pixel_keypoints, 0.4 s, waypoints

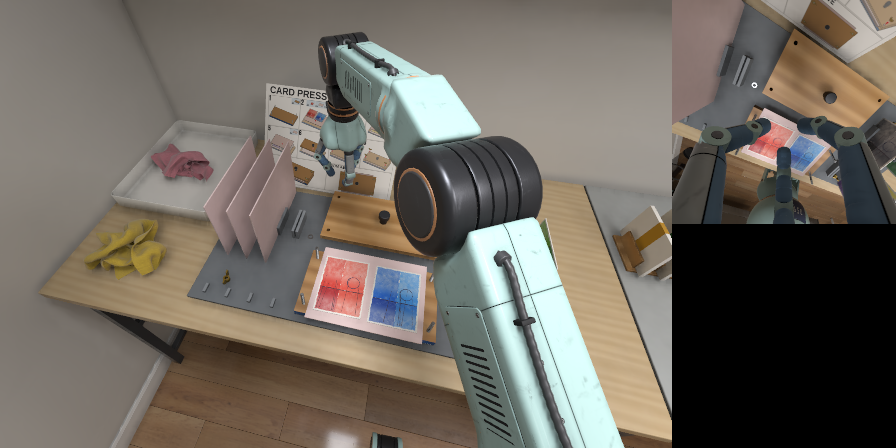R 15 -118 715, 0 62 78, 97 18 -15, 35, tips 0 -26 147, 22 13 147, -22 13 147. Base. Camera 738, 0 -61 -79

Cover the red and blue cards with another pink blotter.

R506355500493419501518425499t500500500i500500500m500500500 B499565500
